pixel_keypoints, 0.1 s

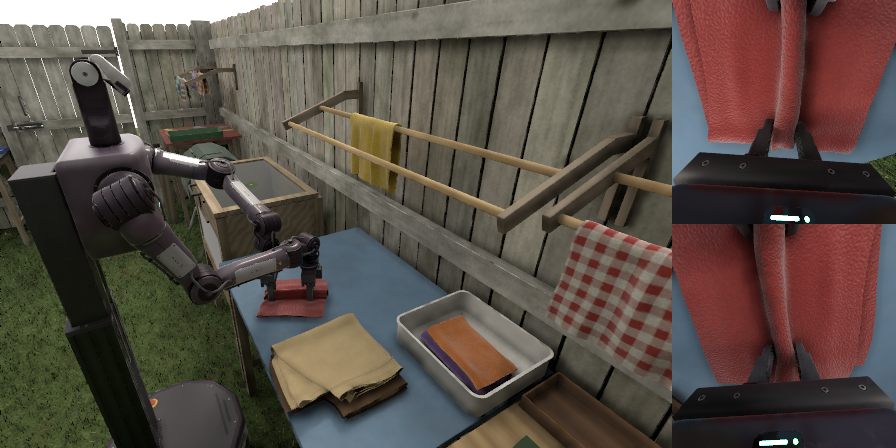R -92 254 1281, 1 90 45, 0 -45 90, 30. L -230 256 1281, 1 89 45, 0 45 -89, 30. Base. Camera 811, -1 -90 -44

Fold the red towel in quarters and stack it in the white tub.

R472562501473608505474598498 L433563501435609505437599497 B500500500
